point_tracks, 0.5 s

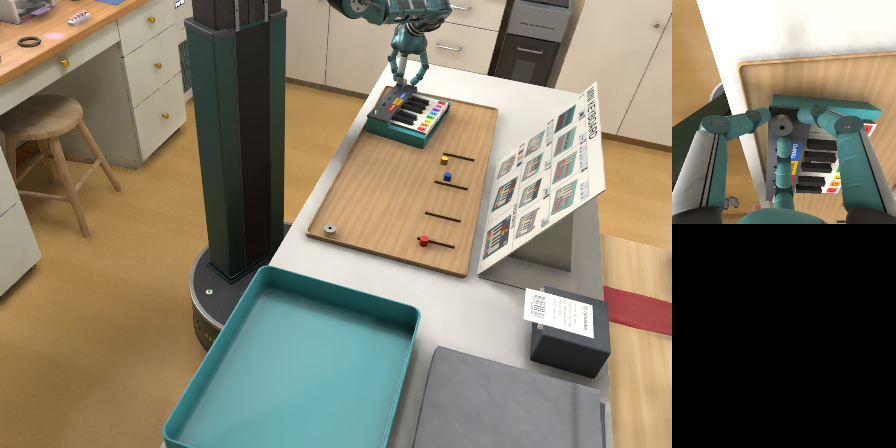R 192 -407 1594, -6 75 66, 63 54 -56, 39, tips 0 -28 153, 24 14 153, -24 14 152. Base. Camera 1575, 7 -75 -65
0: (409.0, 38.3, 1.516)
1: (395.8, 75.3, 1.611)
2: (410.1, 83.4, 1.578)
3: (0.000, -0.028, 0.153)
4: (0.024, 0.014, 0.153)
5: (-0.024, 0.014, 0.152)
base: (0.000, 0.000, 0.000)

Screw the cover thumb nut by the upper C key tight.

0: (408.9, 38.1, 1.516)
1: (392.6, 79.5, 1.589)
2: (412.3, 78.8, 1.601)
3: (0.000, -0.027, 0.153)
4: (0.023, 0.014, 0.152)
